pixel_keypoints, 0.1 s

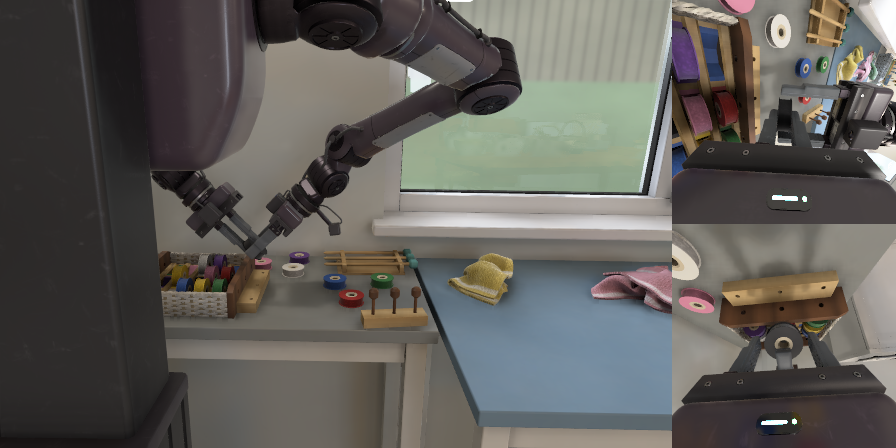R -165 45 962, -72 67 19, -2 26 -96, 68. L -179 38 962, 70 69 18, 71 -67 -20, 17. Camera 411, 1 -96 -27

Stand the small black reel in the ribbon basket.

R465465497429516497421535497 L369462499413521502407529498
